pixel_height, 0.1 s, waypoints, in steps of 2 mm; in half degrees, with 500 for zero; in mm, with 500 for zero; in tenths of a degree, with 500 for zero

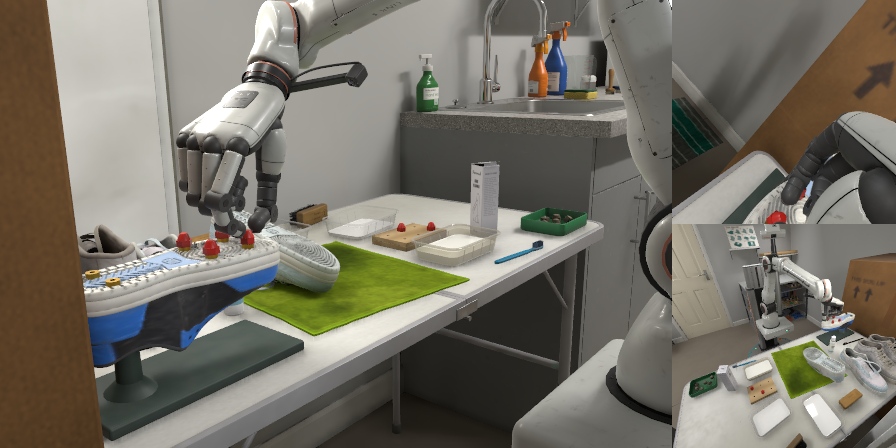R -118 208 776, -6 99 -10, -41 -12 -90, 8, tips 25 45 154, 25 88 157, 9 61 105, -14 58 93, -30 55 85. Base. Camera 1072, -1 24 97, 100 3 0

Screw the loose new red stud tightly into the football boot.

R244242428499443497501t500500500i500500500m500500500r500500500l501500500 B500500500
